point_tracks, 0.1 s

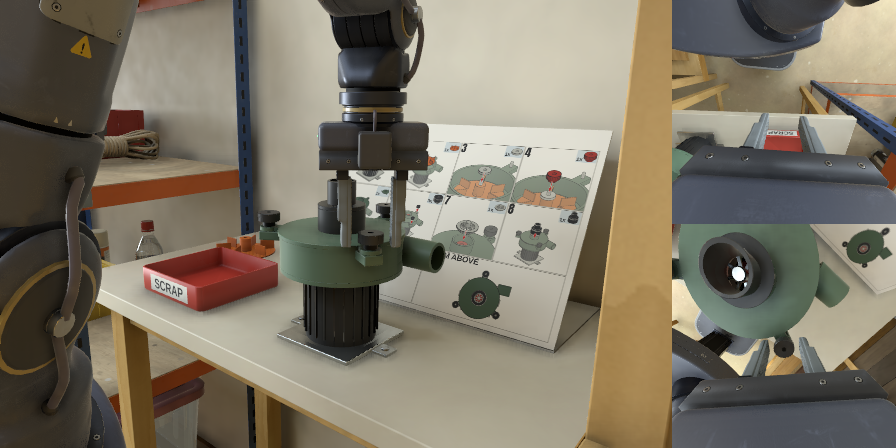R 38 12 587, 0 98 22, 100 0 0, 42. L -341 -37 703, 0 97 23, -72 -16 68, 42. Base. Camera 304, 0 -97 -23
0: (372.2, 122.2, 0.560)
1: (341.6, 234.1, 0.587)
2: (398.8, 234.2, 0.587)
10: (63.1, 100.6, 0.676)
11: (64.5, 191.9, 0.724)
12: (83.2, 197.9, 0.682)
base: (0.000, 0.000, 0.000)

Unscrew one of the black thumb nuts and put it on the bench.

0: (372.1, 122.0, 0.560)
1: (359.9, 233.9, 0.587)
2: (380.4, 233.9, 0.587)
